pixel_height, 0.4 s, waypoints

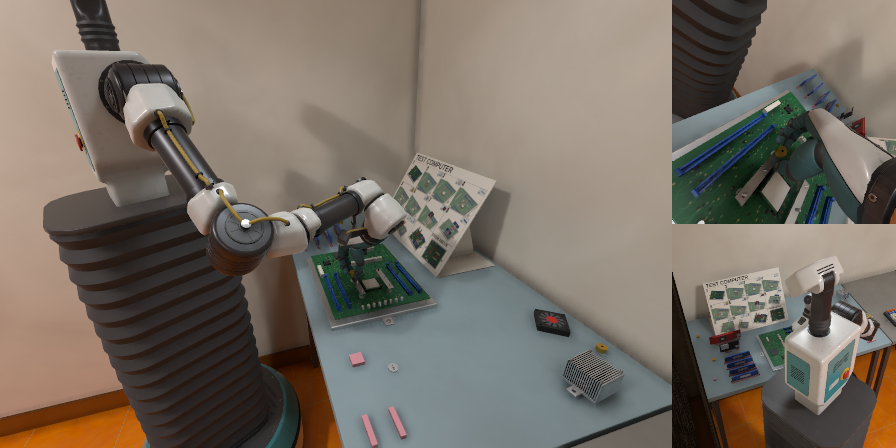R 20 454 703, -1 100 3, -57 -3 82, 20, tips 15 29 125, 24 64 125, 7 64 125, -10 40 66, -21 39 59. Base. Camera 510, -2 41 91, 100 6 0

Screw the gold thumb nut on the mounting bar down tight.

R352271056500496501498t500503500i500498500m500497500r500500499l499500499 B500500501
